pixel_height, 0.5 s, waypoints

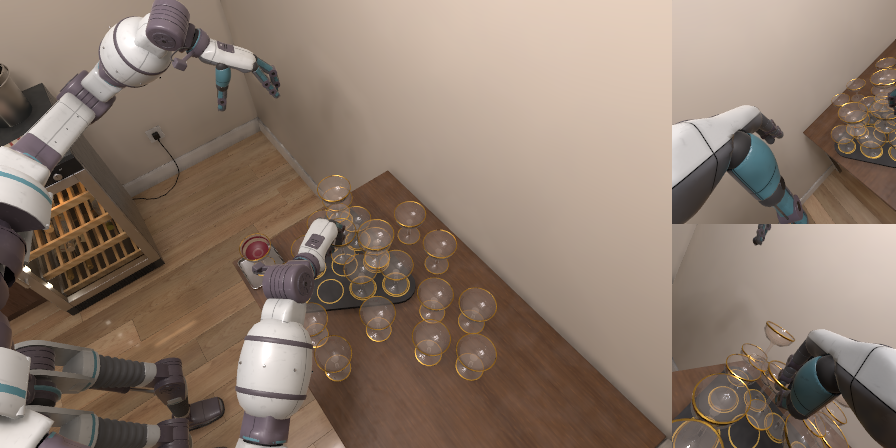R -114 955 616, 20 90 39, 41 -44 80, 0, tips 21 44 153, 30 63 154, 6 64 154. L -306 717 926, 0 100 0, -96 0 -29, 119, tips 21 13 152, 30 -130 154, 6 -130 154. Camera 1123, -9 81 58, 99 11 0

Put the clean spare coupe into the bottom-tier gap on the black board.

R332250129500500500500t500526490i499486493m500491496 L247097406
